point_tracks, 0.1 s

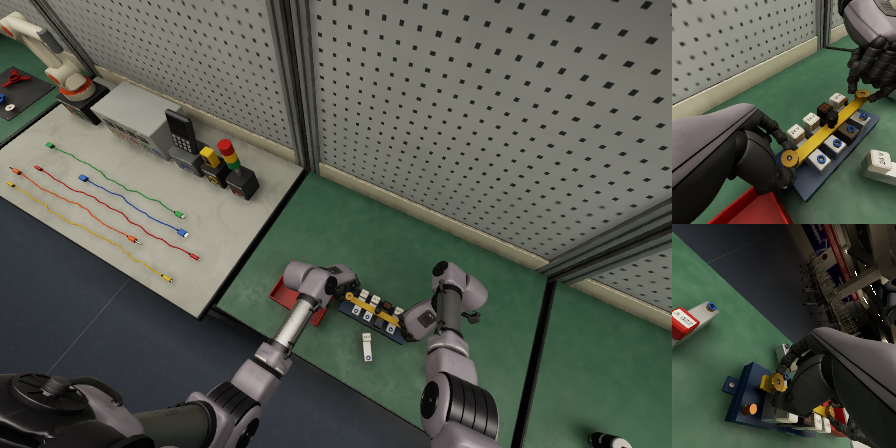R 205 294 856, -27 28 92, -68 63 -39, 12, tips 15 28 125, 22 66 125, 5 43 67, -12 41 59, -27 37 54. L 37 214 898, 18 69 70, -73 57 -37, 12, tips 13 -28 124, 22 -65 125, 5 -44 65, -12 -41 58, -27 -39 53. Base. Camera 1806, 0 -44 -90
0: (429.0, 326.5, 0.745)
1: (409.0, 320.5, 0.862)
2: (402.5, 328.9, 0.850)
3: (0.015, 0.028, 0.125)
4: (0.022, 0.066, 0.125)
5: (0.005, 0.043, 0.067)
6: (-0.012, 0.041, 0.059)
7: (-0.027, 0.037, 0.054)
10: (340.5, 270.6, 0.814)
11: (343.5, 297.1, 0.892)
12: (351.0, 290.2, 0.904)
13: (0.013, -0.028, 0.124)
14: (0.022, -0.065, 0.125)
15: (0.005, -0.044, 0.065)
16: (-0.012, -0.041, 0.058)
17: (-0.027, -0.039, 0.053)
base: (0.000, 0.000, 0.000)

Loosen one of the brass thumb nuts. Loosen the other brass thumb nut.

0: (428.7, 326.3, 0.745)
1: (408.8, 320.5, 0.862)
2: (402.2, 329.1, 0.849)
3: (0.014, 0.026, 0.124)
4: (0.022, 0.066, 0.124)
5: (0.005, 0.044, 0.067)
10: (340.2, 270.7, 0.815)
11: (343.2, 297.2, 0.892)
12: (351.0, 289.9, 0.905)
13: (0.013, -0.026, 0.124)
14: (0.022, -0.066, 0.125)
17: (-0.028, -0.038, 0.053)
